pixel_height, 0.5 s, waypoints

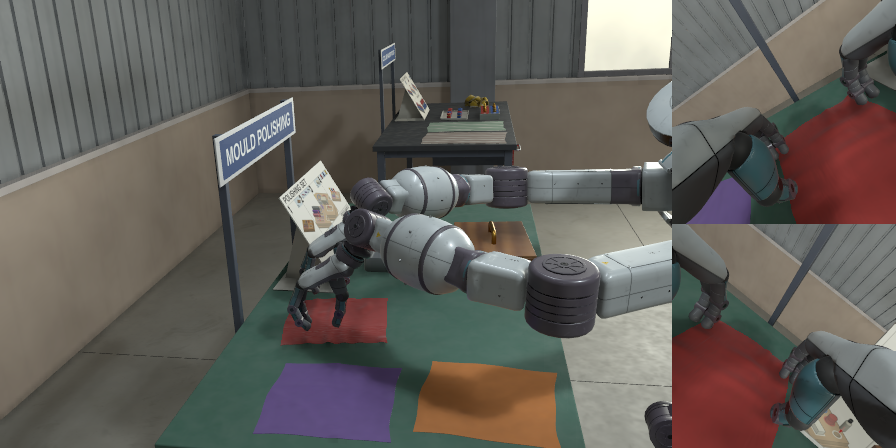R -59 682 1564, -1 100 1, -100 -1 5, 46, tips 22 25 153, 30 91 155, 6 91 154. L -72 682 1373, -1 100 0, 100 1 -9, 46, tips 21 -25 153, 30 -91 154, 6 -91 154. Base. Camera 733, -2 31 95, 100 6 0

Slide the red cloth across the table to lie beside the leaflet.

R339287040500503499499t500500500i500500500m500500500 L332323038500500499500t500500500i500500500m500500500 B500500500
